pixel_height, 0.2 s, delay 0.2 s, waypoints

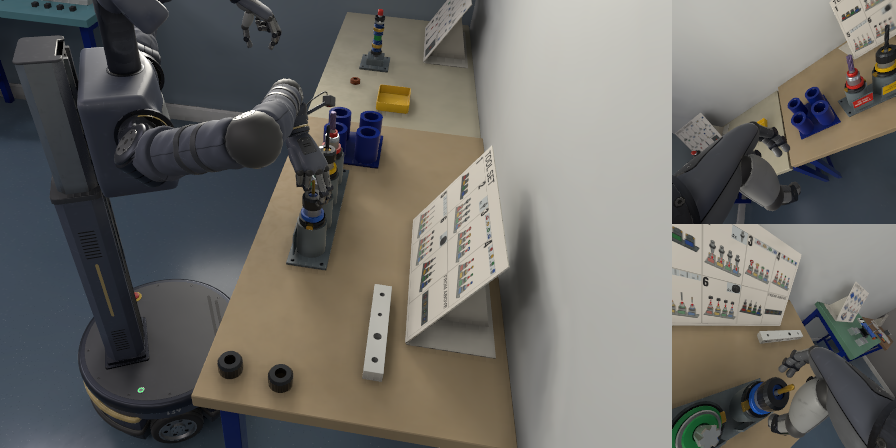R -8 750 1000, 0 100 0, 54 0 -84, 60, tips 11 9 124, 25 84 126, 7 84 126, -10 43 59, -21 40 53. L -184 634 1550, 0 100 0, -100 0 -5, 46, tips 15 -16 124, 24 -77 125, 6 -78 125, -10 -40 66, -21 -39 59. Base. Camera 937, 4 65 76, 100 -6 0

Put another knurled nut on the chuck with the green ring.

R311178237500477500501t504500501i499501500m499500500r500499506l500501505 L259043303500500500501t500500500i500500500m500500500l501500500 B500500500
